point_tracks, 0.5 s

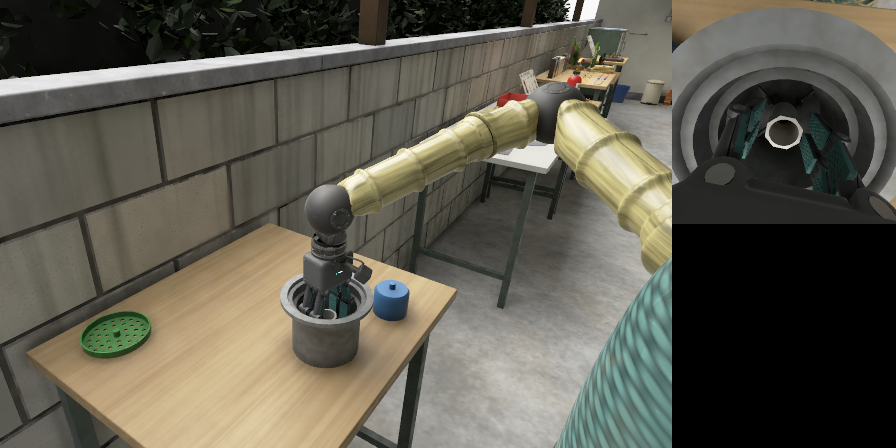R -18 182 881, -4 90 44, -71 29 -64, 58. Camera 622, 4 -90 -44
0: (327.3, 264.1, 0.828)
1: (339.7, 308.9, 0.906)
2: (310.6, 325.8, 0.857)

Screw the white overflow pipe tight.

0: (327.2, 263.8, 0.829)
1: (326.7, 310.9, 0.899)
2: (324.2, 323.0, 0.865)
